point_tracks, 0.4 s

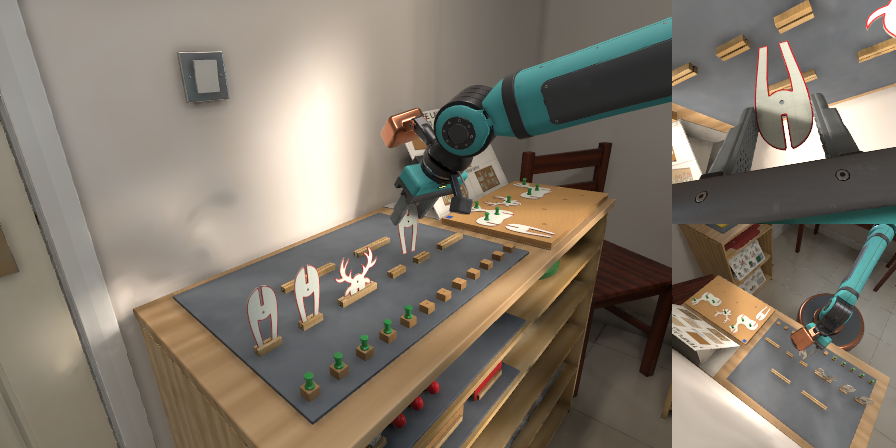R 138 -18 734, -25 58 77, -87 21 -45, 48. Base. Camera 377, -6 -93 -35
0: (436.8, 169.6, 0.641)
1: (421.7, 209.8, 0.749)
2: (393.4, 217.1, 0.718)
base: (0.000, 0.000, 0.000)

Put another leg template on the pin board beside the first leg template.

0: (444.4, 155.9, 0.690)
1: (457.1, 202.8, 0.772)
2: (424.4, 203.0, 0.785)
